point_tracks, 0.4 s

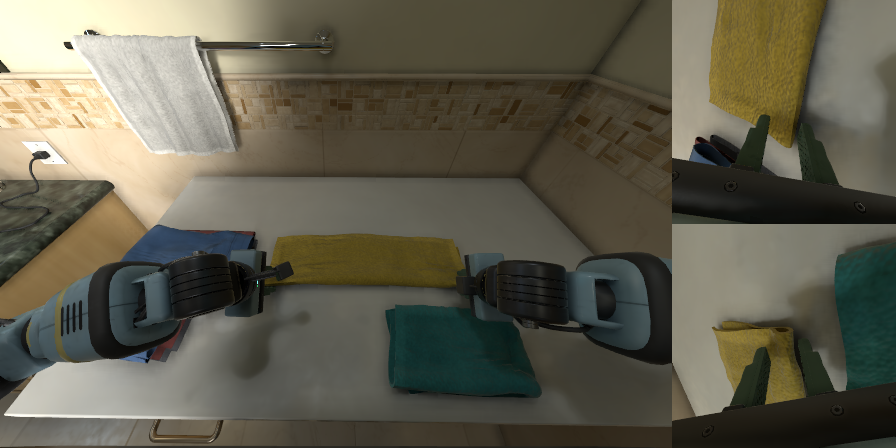R 283 130 492, 15 21 97, 0 98 -21, 31. L -146 124 497, 14 20 97, 0 98 -21, 30. Base. Head 0 46. Camera 1257, 0 -70 -72
0: (492.8, 285.3, 0.377)
1: (462.5, 270.3, 0.498)
2: (465.3, 294.2, 0.487)
10: (238.9, 281.4, 0.381)
11: (268.3, 290.6, 0.492)
12: (269.7, 267.2, 0.502)
base: (0.000, 0.000, 0.000)
head: (0.001, 0.798)

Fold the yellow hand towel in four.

0: (497.4, 286.2, 0.366)
1: (465.3, 270.6, 0.487)
2: (468.3, 295.1, 0.476)
10: (236.1, 281.9, 0.370)
11: (266.8, 291.0, 0.481)
12: (268.3, 267.1, 0.491)
